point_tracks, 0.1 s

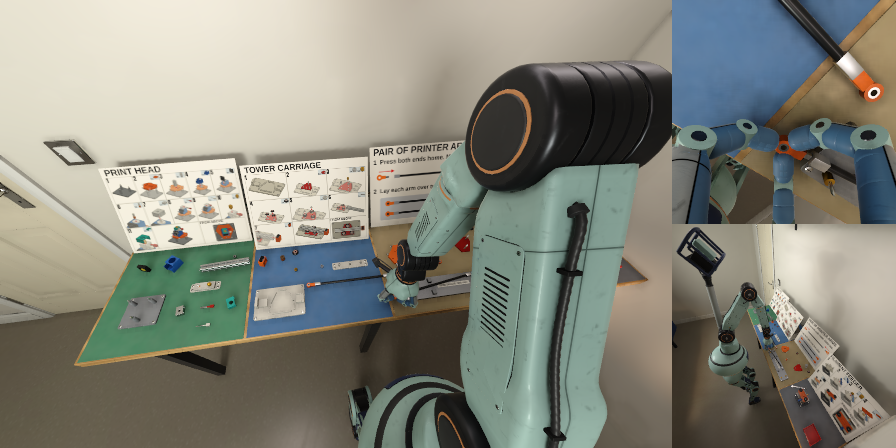R 186 230 705, 0 64 77, 95 -25 20, 11, tips 0 -14 132, 12 6 132, -12 6 132. Base. Head -8 50. Camera 696, 0 -64 -77
0: (402.7, 279.2, 0.613)
1: (389.5, 297.7, 0.702)
2: (398.3, 294.6, 0.708)
3: (0.000, -0.014, 0.132)
4: (0.012, 0.006, 0.132)
5: (-0.012, 0.006, 0.132)
base: (0.000, 0.000, 0.000)
head: (-0.138, 0.873)

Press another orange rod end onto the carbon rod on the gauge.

0: (403.0, 279.0, 0.613)
1: (391.4, 297.0, 0.703)
2: (397.1, 295.0, 0.707)
3: (0.000, -0.013, 0.132)
4: (0.009, 0.005, 0.131)
5: (-0.008, 0.005, 0.130)
head: (-0.135, 0.874)
